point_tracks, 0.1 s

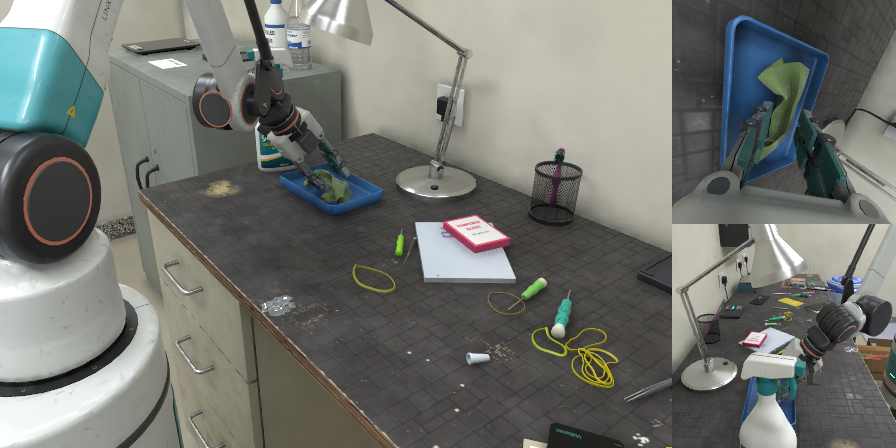R -14 -99 1195, 49 56 66, 65 -74 14, 38. Camera 494, -1 -89 -45
0: (296.9, 136.1, 1.116)
1: (319.0, 185.1, 1.191)
2: (337.6, 164.3, 1.200)

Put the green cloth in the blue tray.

0: (292.5, 132.2, 1.106)
1: (315.0, 181.7, 1.182)
2: (333.8, 160.6, 1.190)
